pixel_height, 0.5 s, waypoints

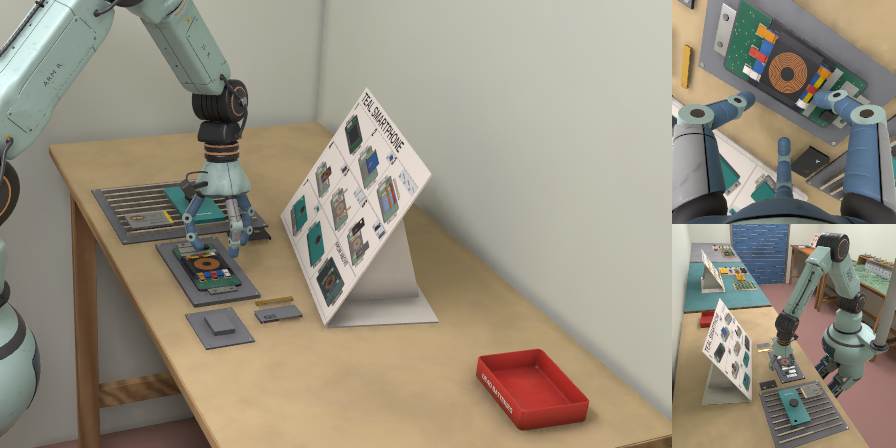R -133 866 1759, 8 98 -18, -39 20 90, 75, tips 0 -45 146, 39 23 146, -39 23 147. Base. Camera 907, 3 42 91, 100 -7 0

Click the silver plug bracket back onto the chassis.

R224249028500500500501t500500500i500501500m500500500
